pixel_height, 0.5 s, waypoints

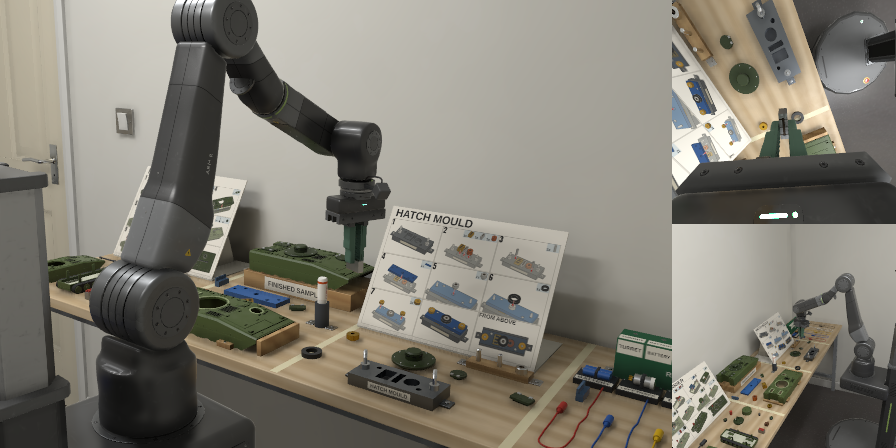R 45 363 1304, 0 100 0, -82 0 -57, 11. Base. Camera 593, 1 22 97, 100 -2 0

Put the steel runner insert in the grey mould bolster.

R379299181499569500489 B500500500
